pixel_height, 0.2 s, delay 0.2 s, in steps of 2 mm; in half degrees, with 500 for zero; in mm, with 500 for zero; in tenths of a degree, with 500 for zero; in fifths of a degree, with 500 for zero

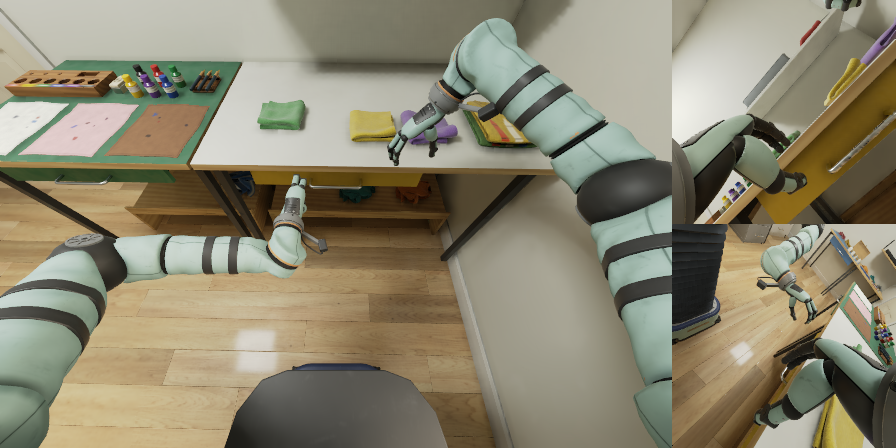R 179 353 408, 22 98 0, -97 22 -6, 68, tips 13 -1 104, 18 79 105, 4 80 105. L -88 454 384, 2 65 76, -2 76 -65, 40, tips 13 -13 104, 18 -65 105, 3 -66 105. Base. Head 0 41. Camera 1225, 0 84 54, 100 0 0

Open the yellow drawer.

R413156436500500500501t500500500i500500501 L321193369525504499500t500500500i499500501m500500500 B500500500 E500500
